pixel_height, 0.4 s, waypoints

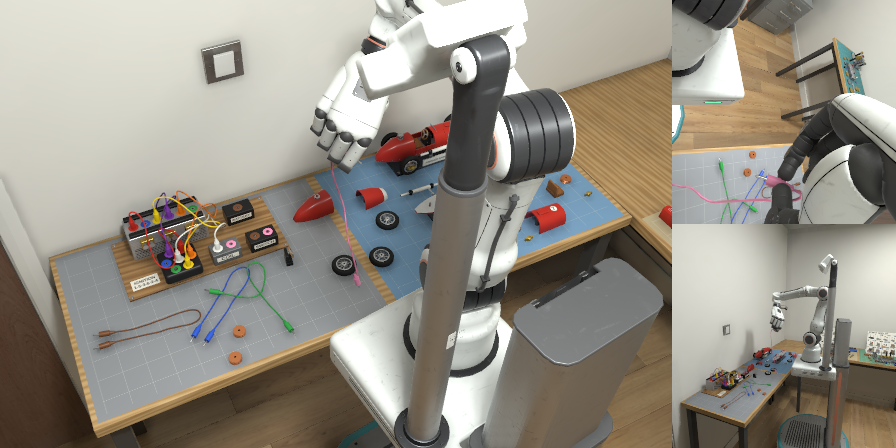R 10 863 986, -28 94 21, -31 11 -94, 0, tips 25 51 155, 27 77 157, 9 62 97, -14 58 87, -31 56 78. Base. Camera 1269, -1 73 69, 100 1 0

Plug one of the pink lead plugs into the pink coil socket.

R294181301475488543500t501504498i501496498m500500500r500500500l501500500 B500500500
